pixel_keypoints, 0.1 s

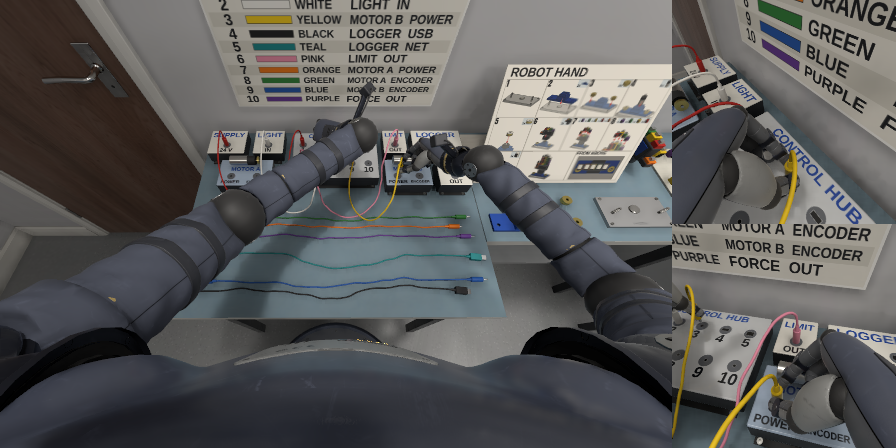R 178 -154 732, -57 33 75, 9 -89 45, 1, tips 15 36 124, 16 59 126, 7 45 63, -10 43 57, -22 42 51. L -4 -254 784, 19 -11 97, 94 30 -15, 1, tips 15 -36 124, 16 -59 126, 7 -45 63, -10 -43 56, -22 -42 51. Base. Head 0 63. Camera 667, 0 -45 -89

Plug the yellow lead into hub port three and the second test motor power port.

R603376500565416502565410497t502508498i501492498m500500499r500500500l501499501 L488351499500367500495366499t501491497i502511496m500500500r499500500l500500500 B500500500
